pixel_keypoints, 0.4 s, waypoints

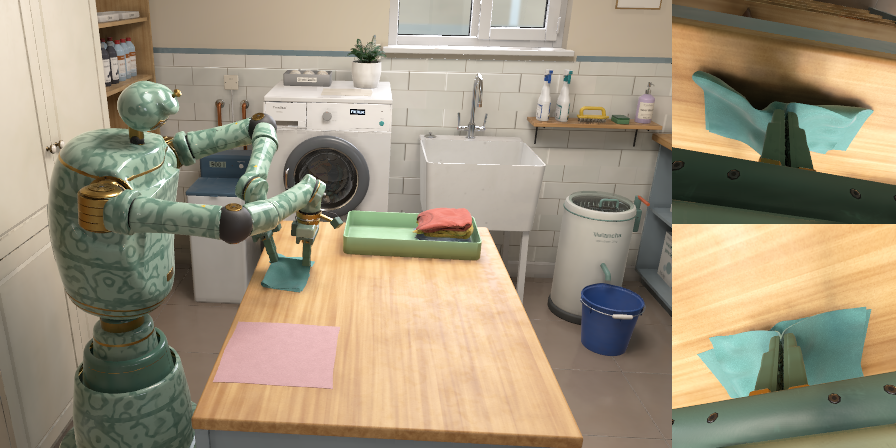R -83 104 1763, -6 93 37, -13 36 -93, 3. L -177 95 1779, 26 92 30, 14 -34 93, 2. Base. Camera 778, 1 -93 -36

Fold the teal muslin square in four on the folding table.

R473482494470538497469544492 L426476494437534492436536497 B500500500
